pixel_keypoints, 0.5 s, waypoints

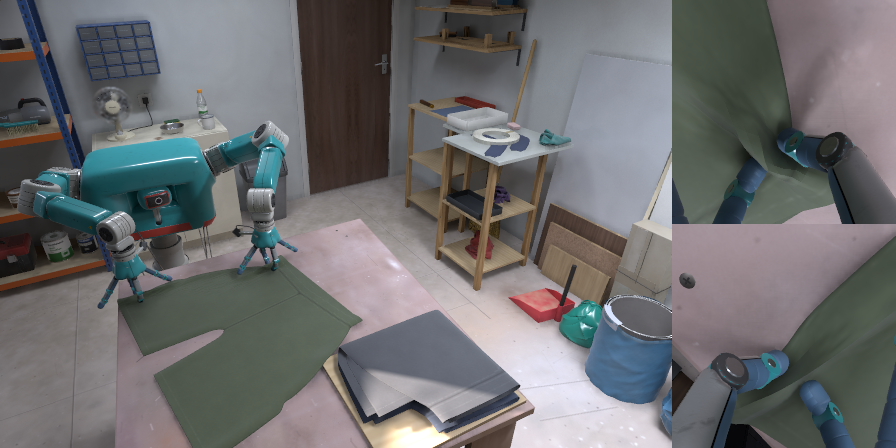R -557 197 1268, 4 88 48, 61 35 -71, 16, tips 0 -6 123, 94 0 111, 0 24 123, -94 0 111. L -204 121 1380, 3 88 47, -61 -36 71, 16, tips 0 4 123, 96 0 108, 0 -25 123, -97 0 108. Base. Camera 1659, -4 -87 -48

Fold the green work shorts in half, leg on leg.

R292552501301603497303608506t500520488i500500500m500474487r500500500 L429508501432557498434561506t500472476i495500504m500540473r505500504
